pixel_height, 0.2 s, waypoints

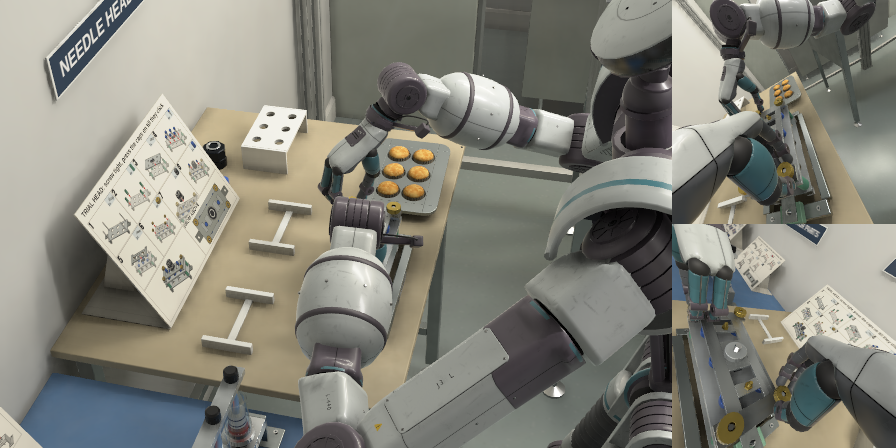R 3 1213 1542, -1 100 1, -93 0 -38, 20, tips 21 38 152, 34 80 154, 9 79 153. L 32 1214 1309, -2 100 -1, -5 -1 -100, 19, tips 22 -37 153, 34 -77 155, 9 -76 155. Base. Camera 1349, -2 64 77, 100 3 0

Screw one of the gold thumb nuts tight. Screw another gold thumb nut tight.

R351197138499544501485t502510498i499494499m500497499 L368275136500544499485t501484496i499507498m499506498 B500500500
